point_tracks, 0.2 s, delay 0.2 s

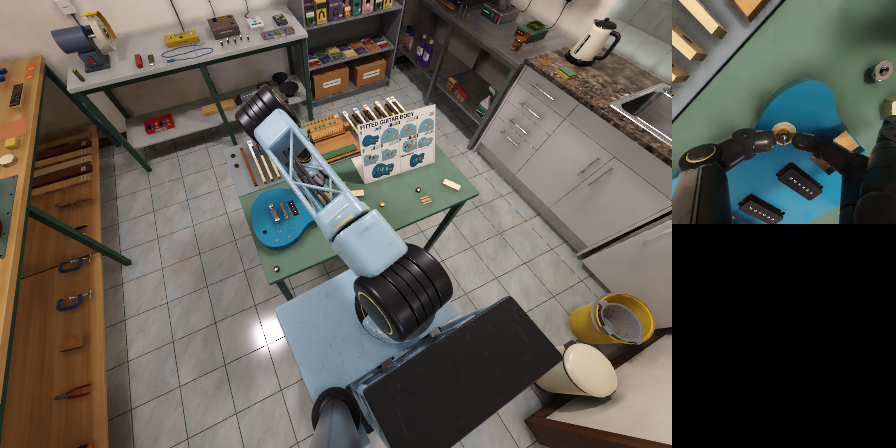R -123 -201 1338, 8 52 85, 94 25 -24, 18, tips 0 -21 158, 30 124 157, 0 19 160, -30 123 159. Camera 1117, 0 -49 -87
0: (306.4, 166.5, 1.236)
1: (307.1, 182.3, 1.342)
2: (313.9, 183.9, 1.333)
3: (0.000, -0.021, 0.158)
4: (0.030, 0.124, 0.157)
5: (0.000, 0.019, 0.160)
6: (-0.030, 0.123, 0.159)

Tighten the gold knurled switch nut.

0: (306.5, 167.6, 1.232)
1: (307.2, 184.5, 1.335)
2: (314.0, 181.3, 1.341)
4: (0.030, 0.125, 0.157)
5: (0.000, 0.020, 0.160)
6: (-0.030, 0.125, 0.156)
